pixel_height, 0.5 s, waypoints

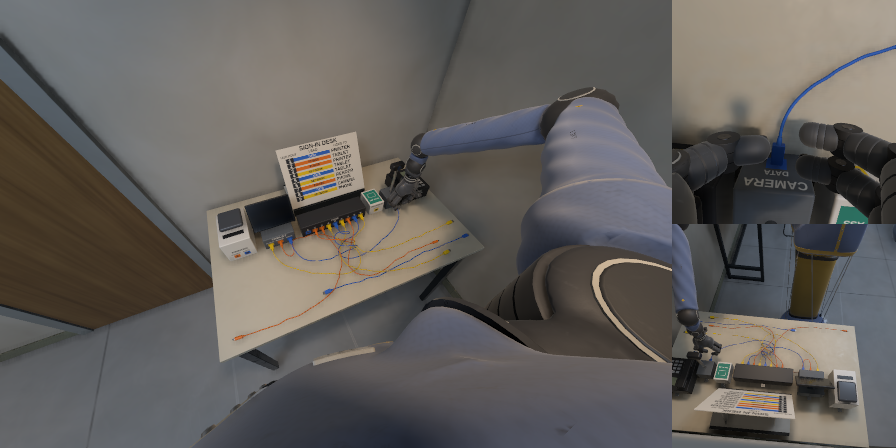R 329 861 784, -3 100 3, -90 -1 -43, 22, tips 0 -23 159, 15 22 160, -15 21 160. Base. Camera 937, 0 79 61, 100 0 0

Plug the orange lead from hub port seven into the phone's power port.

R406206098501519499504t500498500i500502500m500502500 B500500500
